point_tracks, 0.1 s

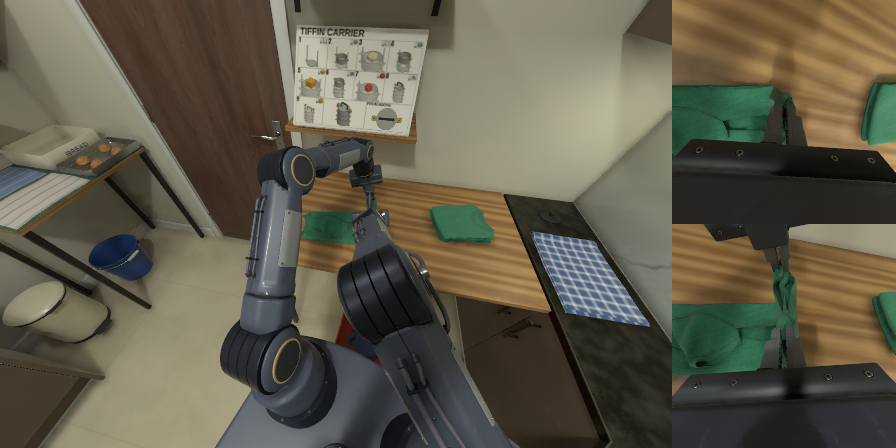R 122 -32 788, 17 -15 97, 98 -8 -18, 5. L 131 -125 873, 26 46 85, 96 -13 -23, 4. Base. Head 29 49. Camera 719, 0 -66 -75
0: (369.1, 218.6, 0.671)
1: (366.1, 214.3, 0.791)
2: (373.4, 213.7, 0.786)
10: (363.9, 170.8, 0.771)
11: (371.8, 190.5, 0.870)
12: (365.6, 191.5, 0.875)
base: (0.000, 0.000, 0.000)
head: (0.500, 0.850)

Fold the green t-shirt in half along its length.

0: (361.0, 214.9, 0.661)
1: (359.5, 211.2, 0.781)
2: (367.3, 210.3, 0.775)
10: (355.7, 167.0, 0.762)
11: (365.6, 187.3, 0.860)
12: (360.1, 188.4, 0.865)
head: (0.502, 0.850)
